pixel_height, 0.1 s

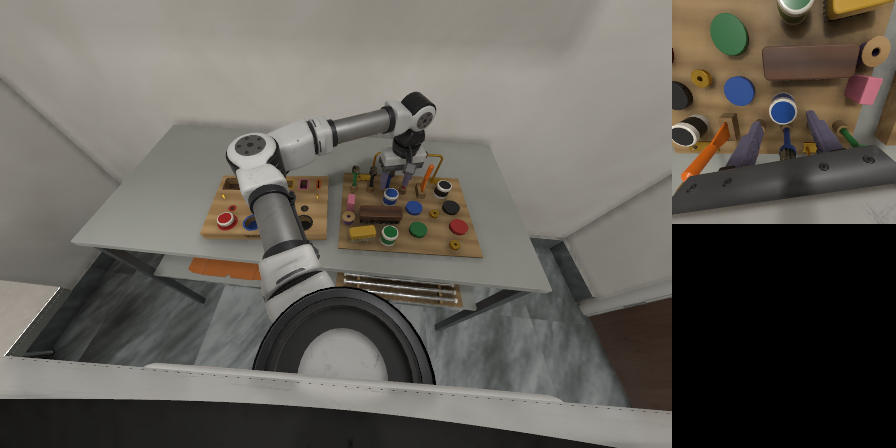R 178 498 486, -1 100 0, -99 -1 -17, 61. Base. Head 4 56. Camera 595, 0 83 56, 100 0 0

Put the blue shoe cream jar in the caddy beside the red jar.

R393185086500500500500 B500500500
